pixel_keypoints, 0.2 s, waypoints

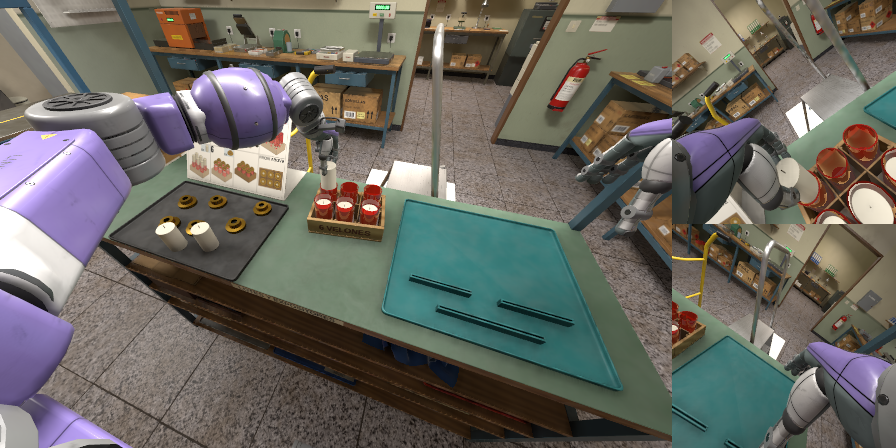R 380 -37 317, 0 70 72, 33 -68 66, 96, tips 15 -12 123, 21 106 124, 4 106 125, -13 107 122. L -22 -164 629, -1 69 72, -32 68 -66, 38, tips 15 -19 125, 24 -73 126, 6 -72 125, -10 -43 56. Base. Camera 508, 0 -70 -72

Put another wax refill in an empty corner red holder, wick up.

R861324499t500500500 L491358527488427532494415515t501486498i499506499m500507498r500500500 B500500500
